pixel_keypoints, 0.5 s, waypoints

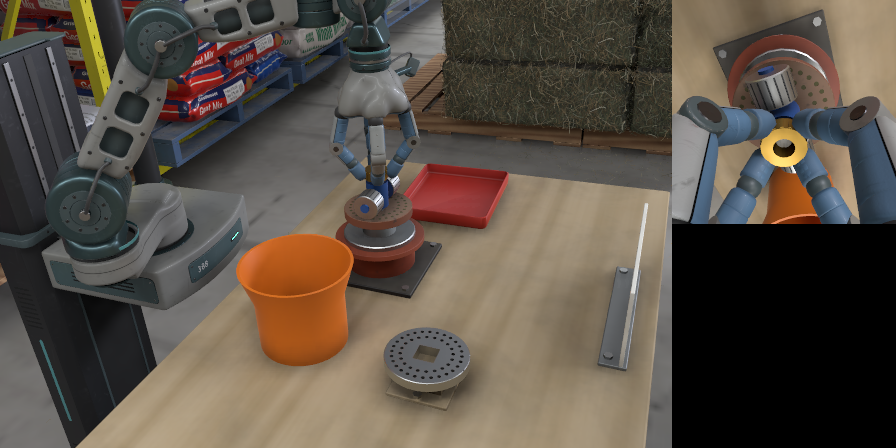R 62 -85 1035, 8 87 48, 4 48 -88, 26, tips 0 -22 156, 22 0 157, 0 23 157, -23 0 156. Base. Camera 605, -8 -87 -48

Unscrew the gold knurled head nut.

R534304499529416485548418515t500528483i459500470m500460471r539500472 B500500500
